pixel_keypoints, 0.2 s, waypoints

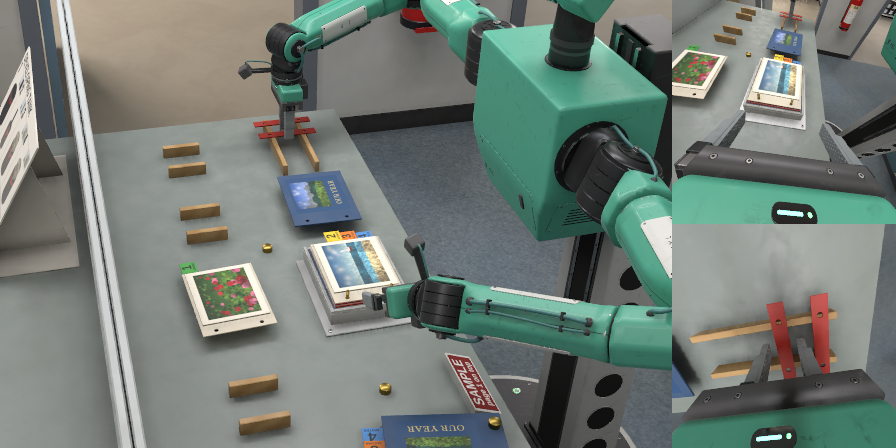R -111 -214 2308, -3 83 55, -27 -54 80, 38. L 109 114 1690, -25 -1 97, 96 -13 24, 110. Base. Camera 1170, 3 -82 -57

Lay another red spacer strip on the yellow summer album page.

R450285500451360506449354493 B500500500
